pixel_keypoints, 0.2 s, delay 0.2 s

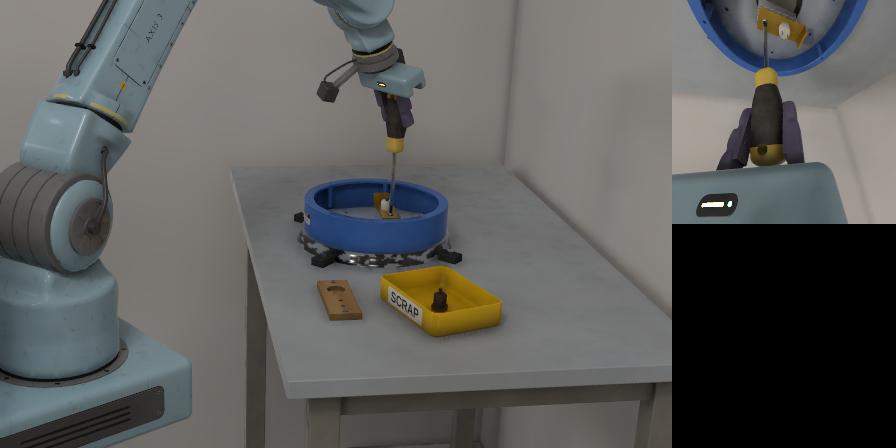R 84 -171 1737, 25 80 55, -67 -27 69, 32. Camera 609, 3 -95 -32

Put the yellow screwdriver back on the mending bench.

R535232501557336506548332494
